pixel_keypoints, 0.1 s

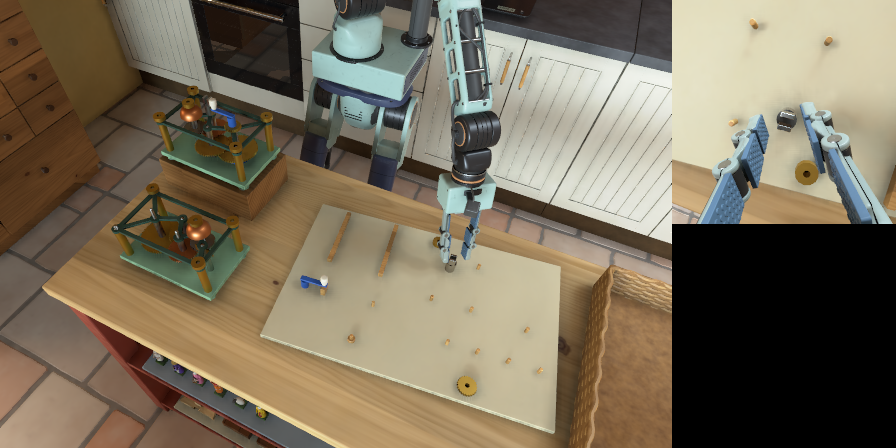R 259 57 996, 3 80 60, -99 12 -11, 36. Base. Camera 1703, 1 -63 -77

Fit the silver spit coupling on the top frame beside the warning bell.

R621483521627546520603550520
